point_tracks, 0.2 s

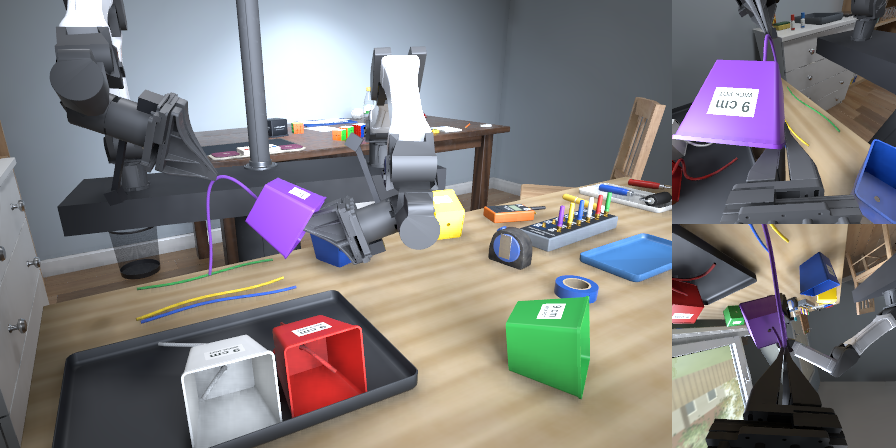R -193 -75 688, 93 29 23, 0 -61 79, 1. L -57 -4 726, -93 34 14, 2 -33 94, 1. Camera 364, -3 -94 -34
0: (126.8, 147.1, 0.660)
1: (206.8, 177.2, 0.679)
2: (209.9, 169.8, 0.696)
10: (369.5, 194.1, 0.709)
11: (299.8, 218.2, 0.736)
12: (298.6, 222.5, 0.716)

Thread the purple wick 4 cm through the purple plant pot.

0: (122.5, 144.8, 0.655)
1: (203.3, 174.6, 0.675)
2: (206.2, 167.8, 0.691)
10: (369.4, 194.1, 0.709)
11: (299.7, 218.3, 0.735)
12: (298.6, 222.4, 0.716)
